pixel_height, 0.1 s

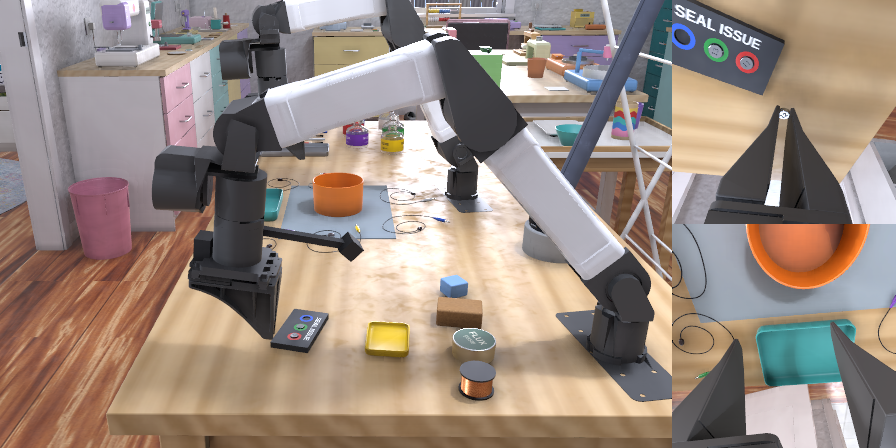R -72 330 1236, 4 100 -1, 10 -2 -99, 75. L -85 409 687, -11 99 0, -8 -1 -100, 9. Camera 449, 0 37 93, 100 1 0

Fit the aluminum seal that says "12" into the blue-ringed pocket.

R299148118 L286310044500507495495
